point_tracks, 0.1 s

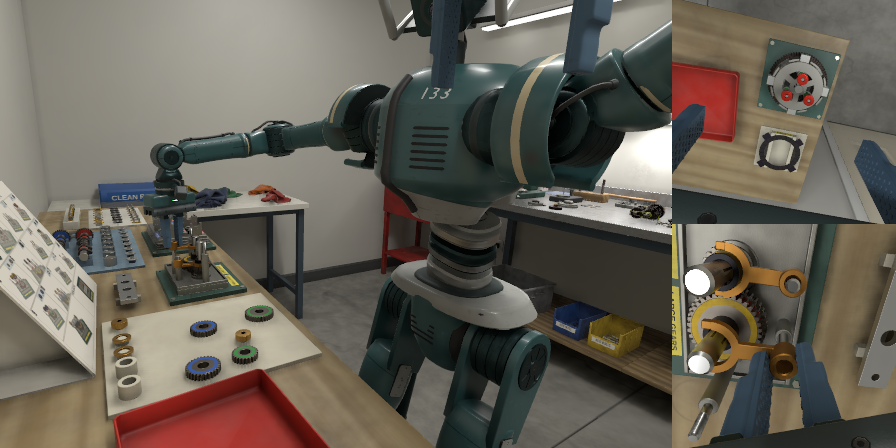R -404 43 979, -2 97 22, -61 16 -78, 19. L 128 -122 306, -3 97 23, 51 21 -83, 110. Base. Camera 379, 3 -97 -23
0: (168.6, 192.5, 0.952)
1: (179.3, 238.9, 0.994)
2: (164.7, 242.1, 0.963)
10: (521.2, -116.0, 0.278)
11: (587.4, 52.2, 0.251)
12: (438.5, 73.7, 0.360)
base: (0.000, 0.000, 0.000)

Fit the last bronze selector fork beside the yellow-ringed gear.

0: (169.0, 196.6, 0.954)
1: (176.0, 243.5, 0.989)
2: (168.6, 245.2, 0.973)
10: (521.6, -116.0, 0.278)
11: (587.9, 52.3, 0.251)
12: (438.7, 73.8, 0.360)
